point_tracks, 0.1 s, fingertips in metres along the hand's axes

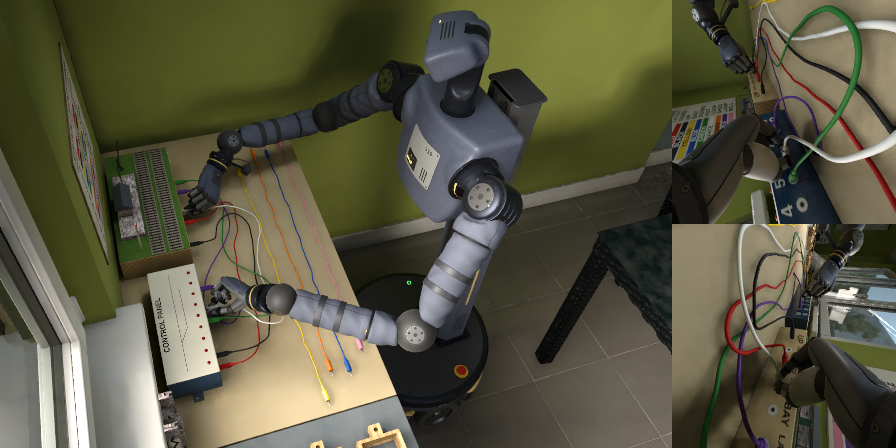R -411 -40 1816, -79 58 21, 33 68 -65, 0, tips 15 38 124, 16 57 125, 6 45 63, -10 43 56, -22 41 51. L -304 212 1610, -80 55 24, 31 72 -62, 0, tips 17 -42 123, 16 -60 125, 6 -45 63, -10 -43 56, -22 -42 51. Base. Camera 1413, 5 -65 -76
0: (220.5, 183.3, 1.791)
1: (187.7, 206.3, 1.822)
2: (189.0, 211.1, 1.809)
3 thumb: (0.015, 0.038, 0.124)
4 index: (0.016, 0.057, 0.125)
5 middle: (0.006, 0.045, 0.063)
6 ring: (-0.010, 0.043, 0.056)
7 little: (-0.022, 0.041, 0.051)
10: (249.7, 282.7, 1.581)
11: (213.4, 311.5, 1.603)
12: (211.8, 305.1, 1.616)
13 thumb: (0.017, -0.042, 0.123)
14 index: (0.016, -0.060, 0.125)
15 middle: (0.006, -0.045, 0.063)
16 ring: (-0.010, -0.043, 0.056)
17 little: (-0.022, -0.042, 0.051)
base: (0.000, 0.000, 0.000)

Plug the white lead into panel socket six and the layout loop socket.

0: (216.6, 184.2, 1.790)
1: (183.7, 206.9, 1.822)
2: (184.9, 211.7, 1.809)
3 thumb: (0.020, 0.072, 0.106)
4 index: (0.024, 0.022, 0.105)
7 little: (-0.021, 0.041, 0.051)
10: (245.5, 283.8, 1.578)
11: (209.0, 312.9, 1.599)
12: (207.4, 306.4, 1.612)
13 thumb: (0.020, -0.072, 0.106)
14 index: (0.022, -0.028, 0.107)
17 little: (-0.021, -0.042, 0.051)
